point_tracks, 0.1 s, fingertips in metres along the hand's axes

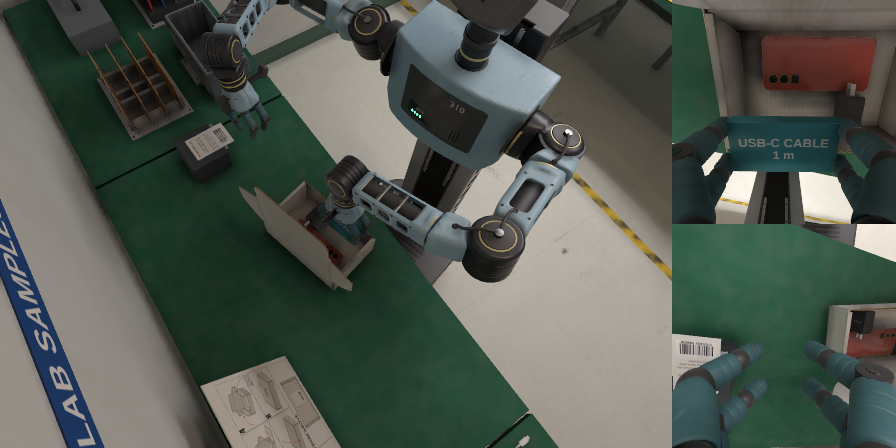R -210 -244 1076, 11 50 86, 73 54 -41, 33, tips 19 -24 131, 19 24 131, -19 24 131, -19 -24 131. L 19 -3 1068, -1 41 91, -74 -62 27, 86, tips 19 51 131, 19 -52 132, -19 -52 132, -19 51 132. Base. Camera 1102, 2 -40 -91
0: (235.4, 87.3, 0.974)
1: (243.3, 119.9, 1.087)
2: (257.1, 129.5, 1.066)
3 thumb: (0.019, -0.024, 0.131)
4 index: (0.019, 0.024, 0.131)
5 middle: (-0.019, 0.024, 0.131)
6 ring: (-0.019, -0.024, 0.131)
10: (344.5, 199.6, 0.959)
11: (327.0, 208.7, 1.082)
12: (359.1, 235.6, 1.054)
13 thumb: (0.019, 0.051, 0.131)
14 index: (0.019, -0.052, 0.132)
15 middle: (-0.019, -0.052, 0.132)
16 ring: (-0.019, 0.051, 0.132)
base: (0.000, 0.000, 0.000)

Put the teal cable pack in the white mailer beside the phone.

0: (235.6, 87.3, 0.973)
1: (243.5, 120.0, 1.087)
2: (257.3, 129.5, 1.065)
3 thumb: (0.019, -0.025, 0.131)
5 middle: (-0.019, 0.025, 0.131)
10: (342.5, 198.2, 0.964)
11: (326.8, 209.1, 1.085)
12: (354.4, 232.0, 1.062)
13 thumb: (0.019, 0.029, 0.131)
14 index: (0.019, -0.015, 0.129)
15 middle: (-0.019, -0.015, 0.129)
16 ring: (-0.019, 0.014, 0.129)
